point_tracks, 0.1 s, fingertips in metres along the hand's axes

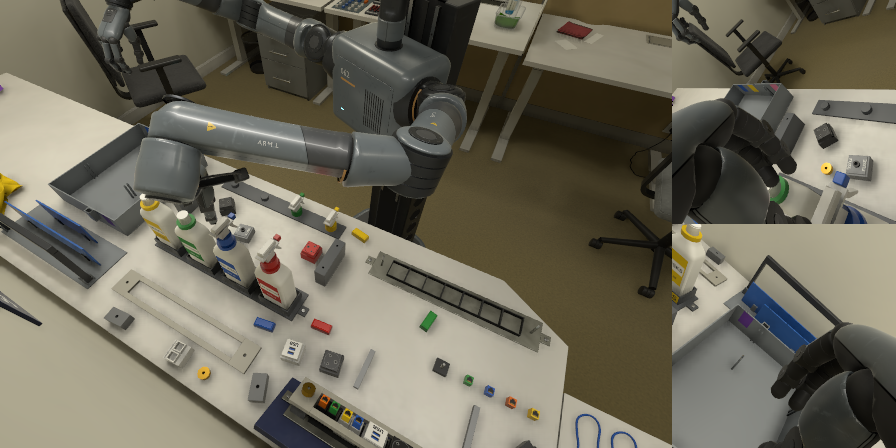R -586 -461 950, 1 60 80, -40 73 -55, 37, tips 16 20 124, 26 73 125, 6 74 125, -13 40 67. L -249 -32 646, -1 60 80, 41 73 -54, 36, tips 17 -21 124, 26 -73 125, 6 -73 124, -13 -40 66. Base. Camera 794, 0 -61 -79
0: (107.9, 16.6, 0.855)
1: (138.5, 58.0, 0.966)
2: (123.9, 67.3, 0.935)
3 thumb: (0.016, 0.020, 0.124)
4 index: (0.026, 0.073, 0.125)
5 middle: (0.006, 0.074, 0.125)
6 ring: (-0.013, 0.040, 0.067)
10: (186.5, 160.9, 0.550)
11: (210.7, 217.3, 0.631)
12: (204.8, 197.0, 0.661)
13 thumb: (0.017, -0.021, 0.124)
14 index: (0.026, -0.073, 0.125)
15 middle: (0.006, -0.073, 0.124)
16 ring: (-0.013, -0.040, 0.066)
base: (0.000, 0.000, 0.000)

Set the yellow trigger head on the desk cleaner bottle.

0: (107.9, 16.7, 0.855)
1: (138.6, 58.0, 0.966)
2: (123.8, 67.4, 0.935)
3 thumb: (0.016, 0.019, 0.124)
10: (183.2, 154.5, 0.539)
11: (208.4, 212.7, 0.620)
12: (202.5, 192.2, 0.650)
13 thumb: (0.017, -0.020, 0.124)
